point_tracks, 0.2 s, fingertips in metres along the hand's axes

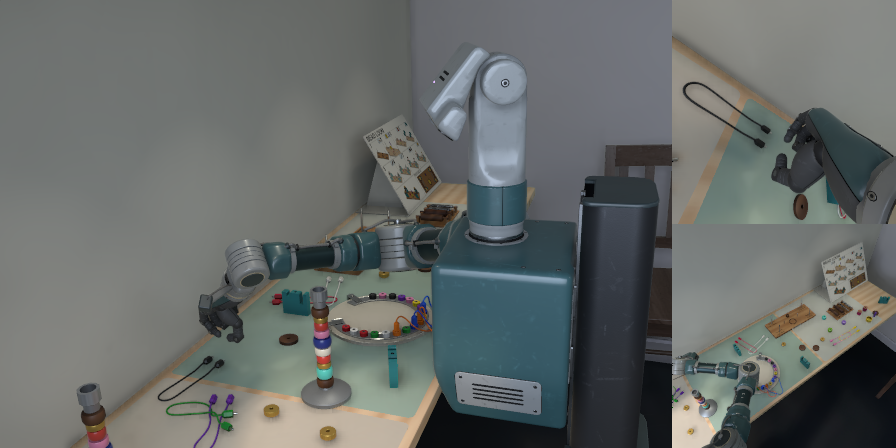R -222 234 1372, 17 87 46, -81 -14 57, 10, tips 17 29 107, 17 65 108, 6 44 74, -10 41 65, -21 39 60. Base. Camera 699, -6 -95 -32
0: (210.4, 289.5, 1.317)
1: (230.7, 340.2, 1.364)
2: (220.1, 336.6, 1.381)
3 thumb: (0.017, 0.029, 0.107)
4 index: (0.017, 0.065, 0.108)
5 middle: (0.006, 0.044, 0.074)
6 ring: (-0.010, 0.041, 0.065)
7 little: (-0.021, 0.039, 0.060)
base: (0.000, 0.000, 0.000)

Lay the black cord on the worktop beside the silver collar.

0: (206.1, 296.2, 1.316)
1: (225.3, 347.4, 1.361)
2: (214.5, 343.9, 1.378)
3 thumb: (0.017, 0.030, 0.107)
4 index: (0.018, 0.065, 0.107)
7 little: (-0.022, 0.039, 0.060)
